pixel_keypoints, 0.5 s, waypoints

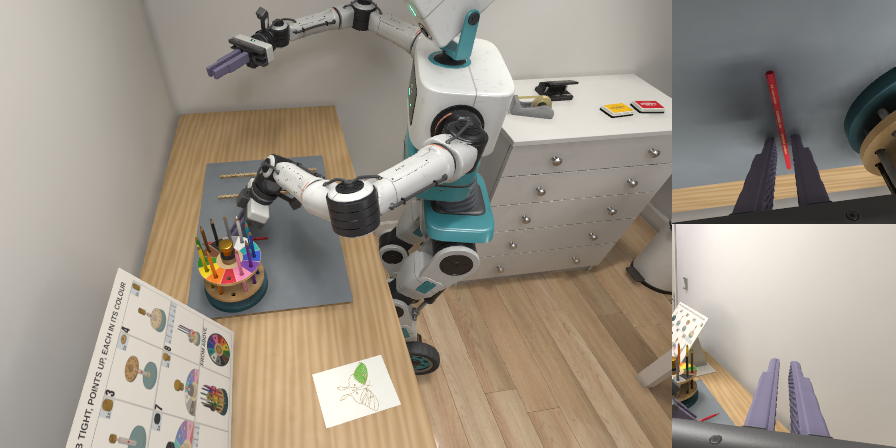R -324 -406 1035, -59 63 -50, -81 -44 40, 13. L -278 37 1042, -56 64 53, 15 71 -69, 19. Base. Camera 1640, 2 -70 -71

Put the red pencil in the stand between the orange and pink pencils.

R410244500 L416475500396523507397515494 B500500500
